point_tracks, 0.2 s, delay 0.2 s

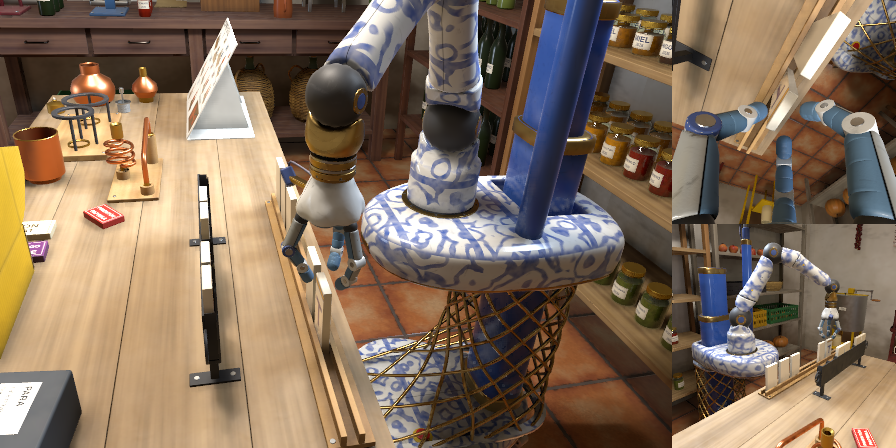R -12 67 788, -5 88 48, 97 -7 22, 38, tips 0 -27 146, 23 13 147, -23 14 147. Base. Camera 577, 5 -87 -48
0: (330.4, 193.6, 0.730)
1: (306.3, 272.2, 0.782)
2: (346.7, 268.7, 0.794)
3: (0.000, -0.027, 0.146)
4: (0.023, 0.013, 0.147)
5: (-0.023, 0.014, 0.147)
base: (0.000, 0.000, 0.000)

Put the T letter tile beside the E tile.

0: (331.7, 209.4, 0.742)
1: (317.1, 284.9, 0.796)
2: (338.7, 283.1, 0.803)
3: (0.000, -0.013, 0.146)
4: (0.011, 0.006, 0.147)
5: (-0.011, 0.006, 0.147)
